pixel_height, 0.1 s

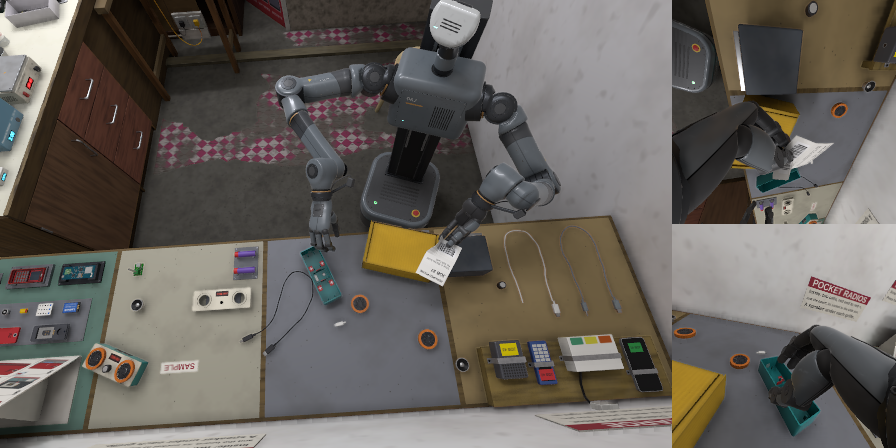R -38 946 317, 28 88 -38, -35 -28 -89, 40, tips 17 20 124, 26 75 125, 6 77 124, -15 76 121. L 302 882 280, -71 21 -67, -16 -98 -14, 0, tips 17 -40 123, 24 -51 125, 6 -53 124, -13 -48 121. Base. Camera 1097, -3 93 37, 100 3 0

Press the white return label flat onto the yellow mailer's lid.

R347237152500497500495t500501500i500499500m500498500r500500500 L445243211500518496500t502486495i499509496m500504498r500500500 B500500500
